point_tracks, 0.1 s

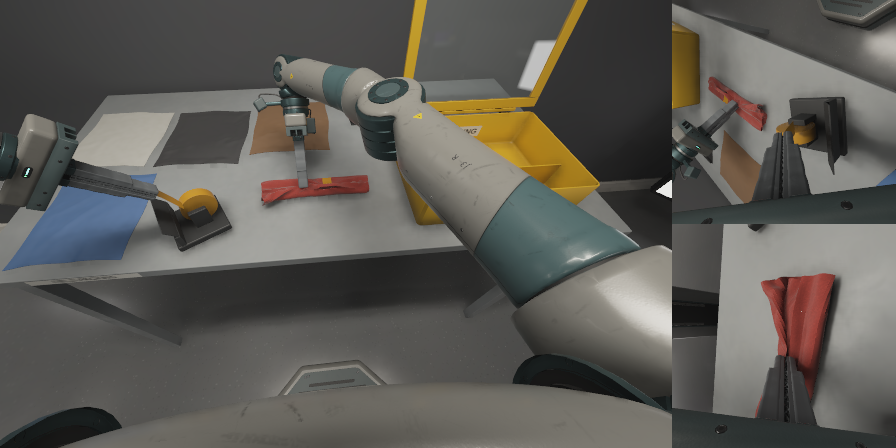R -87 -110 694, 6 95 31, -8 -31 95, 2. L -355 -62 492, 51 16 85, -64 72 25, 1. Base. Head -6 54. Camera 1386, 0 -58 -82
0: (297.4, 134.2, 0.657)
1: (302.1, 182.3, 0.684)
2: (302.5, 181.0, 0.705)
10: (57.7, 169.1, 0.390)
11: (144.6, 194.6, 0.495)
12: (149.7, 186.3, 0.489)
base: (0.000, 0.000, 0.000)
head: (-0.099, 0.949)

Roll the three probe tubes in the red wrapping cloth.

0: (298.4, 135.5, 0.645)
1: (302.7, 184.0, 0.680)
2: (303.0, 182.3, 0.699)
10: (56.1, 155.4, 0.375)
11: (145.4, 181.0, 0.483)
12: (150.1, 171.9, 0.478)
